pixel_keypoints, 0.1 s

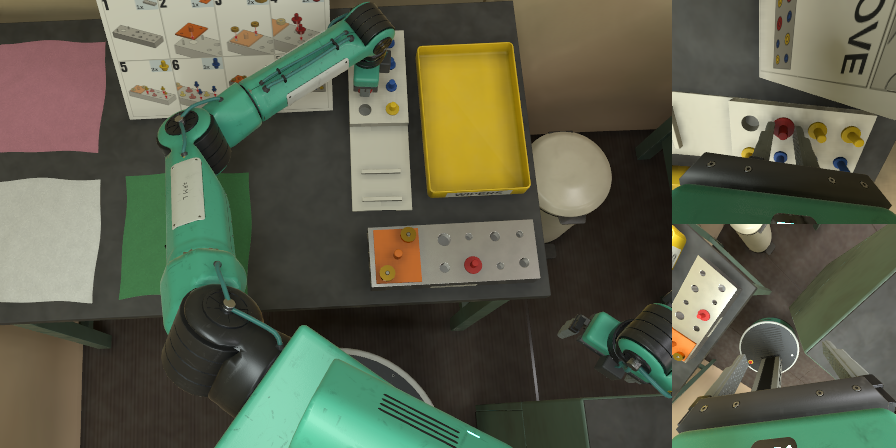R 411 202 1113, 0 26 97, 82 55 -15, 110. L 60 -287 1456, 1 27 96, 5 -96 27, 28. Base. Camera 2221, 0 -26 -97

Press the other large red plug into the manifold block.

R790680500724656500796727500 L530247501529275501528306501 B500500500
